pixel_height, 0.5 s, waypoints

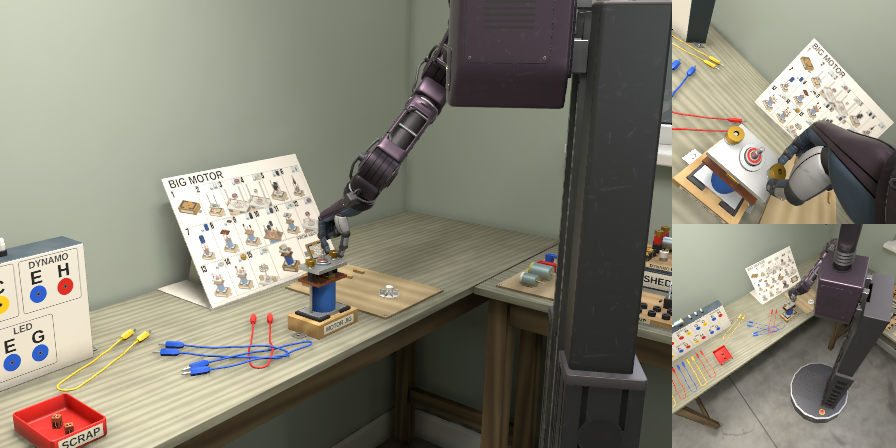R -4 448 1449, -1 100 0, -78 0 63, 12, tips 13 22 104, 13 55 105, 6 38 53, -8 36 47, -19 35 42. Base. Camera 599, 0 26 97, 100 0 0

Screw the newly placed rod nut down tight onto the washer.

R333247155501362499504t500498500i500503500m499500506r500498505l501497504 B500500500
